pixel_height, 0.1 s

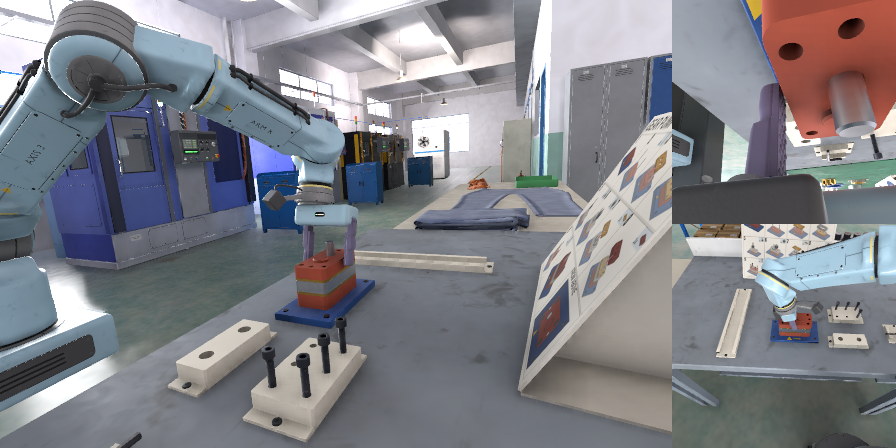R -56 159 588, -13 96 -26, 89 0 -45, 66. Camera 237, -1 18 98, 100 8 0

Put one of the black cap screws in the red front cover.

R311248091
